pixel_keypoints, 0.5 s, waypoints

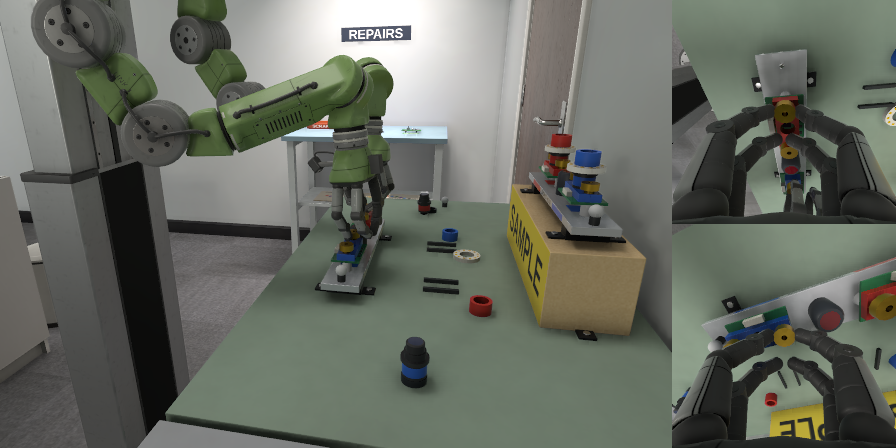R 45 12 828, 12 96 27, 49 -29 82, 19, tips 18 -17 147, 18 18 147, -18 11 144, -18 -9 144. L 62 -39 978, -2 98 22, 94 9 -32, 19, tips 19 18 146, 18 -17 146, -18 -9 144, -18 10 144. Base. Camera 366, -2 -95 -33

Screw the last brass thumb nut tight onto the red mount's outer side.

R515410500508511512523511470t500501499i500496498m500504501r500495501 L527386502524471508522467519t499497499i501502499m500496501r500504501 B500500500
